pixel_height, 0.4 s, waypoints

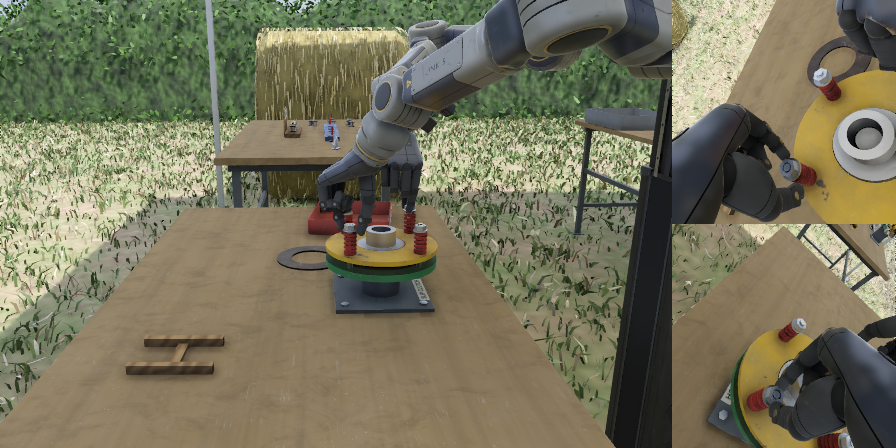R 134 269 1052, 0 100 0, 4 0 -100, 4, tips 12 33 124, 16 58 126, 6 44 66, -9 41 59, -21 40 53. L 23 272 929, 1 100 0, 73 0 -68, 15, tips 15 -26 124, 15 -68 125, 6 -43 74, -10 -40 66, -22 -39 59. Base. Camera 424, 0 28 96, 100 1 0

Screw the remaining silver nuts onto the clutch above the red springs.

R409204154501543500496t507517494i502485495m500501498r499501498l500501498 L349223153500455500501t500500500i500500500m500500500r500500500l500500499 B500500500
